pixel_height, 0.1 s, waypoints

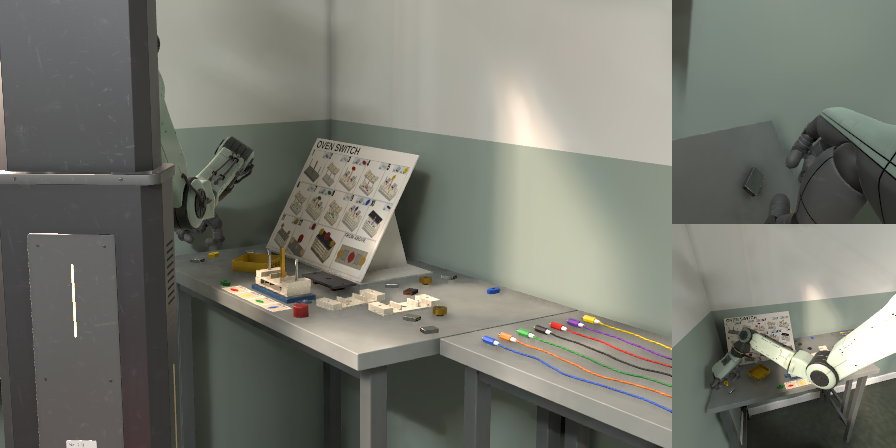R -317 508 2424, 11 95 28, -88 -4 47, 21, tips 22 29 128, 23 85 130, 7 52 90, -13 49 80. Base. Camera 545, 0 19 98, 100 0 0

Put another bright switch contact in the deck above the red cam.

R198248027500501500500t500499500i500499500m500500501r500500500 B501500500
